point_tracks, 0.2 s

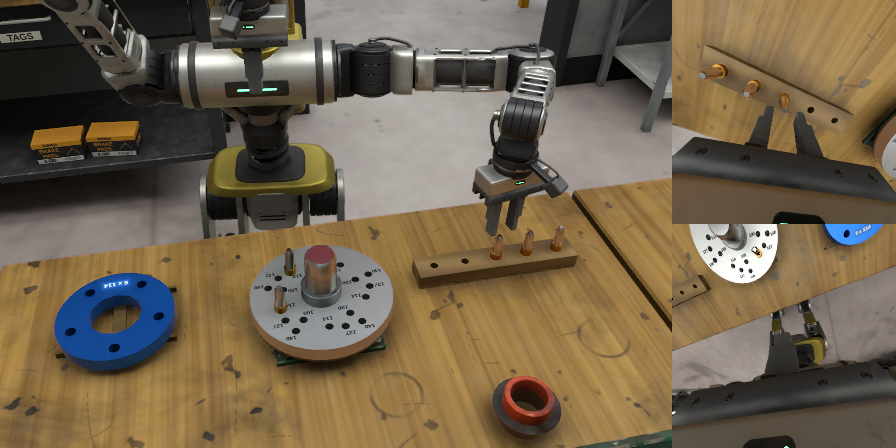R -127 -220 1047, 1 76 65, -100 4 -3, 0. L 284 1 1132, 1 76 65, -92 26 -29, 30. Camera 841, -1 -76 -65
0: (247.2, 10.3, 0.969)
1: (261.1, 83.5, 1.047)
2: (248.5, 84.0, 1.047)
10: (512.0, 166.5, 1.054)
11: (488.3, 227.4, 1.124)
12: (512.9, 219.9, 1.139)

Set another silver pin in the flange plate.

0: (247.3, 10.4, 0.969)
1: (261.1, 83.6, 1.047)
2: (248.4, 84.1, 1.047)
10: (510.6, 174.5, 1.063)
11: (487.2, 234.4, 1.133)
12: (511.6, 226.9, 1.148)
